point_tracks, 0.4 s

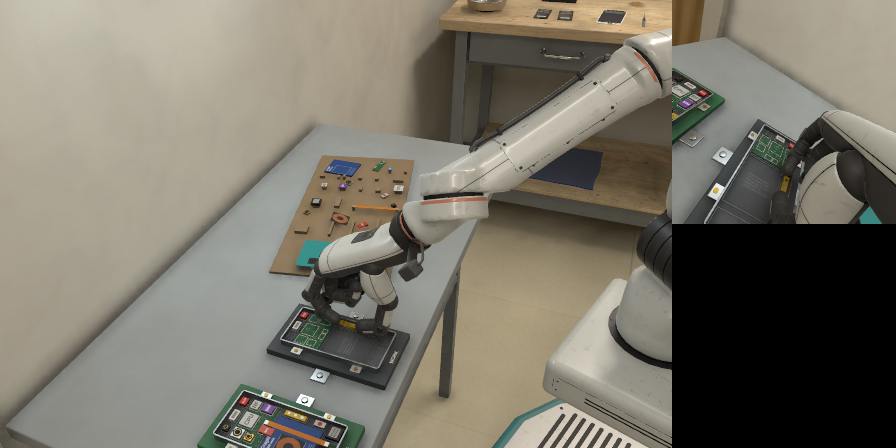R 19 163 971, -2 86 51, -90 -24 36, 12, tips 25 42 155, 25 88 157, 9 62 97, -14 58 87, -31 57 78. Base. Camera 706, -5 -82 -57
0: (349.7, 263.1, 0.910)
1: (356.4, 329.0, 0.965)
2: (337.8, 322.9, 0.977)
3: (0.025, 0.042, 0.155)
4: (0.025, 0.088, 0.157)
5: (0.009, 0.062, 0.097)
6: (-0.014, 0.058, 0.087)
7: (-0.031, 0.057, 0.078)
base: (0.000, 0.000, 0.000)

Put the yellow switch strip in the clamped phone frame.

0: (349.4, 263.4, 0.911)
1: (355.6, 329.1, 0.966)
2: (338.0, 323.3, 0.977)
3: (0.024, 0.042, 0.154)
4: (0.025, 0.087, 0.157)
5: (0.009, 0.062, 0.098)
7: (-0.030, 0.057, 0.078)
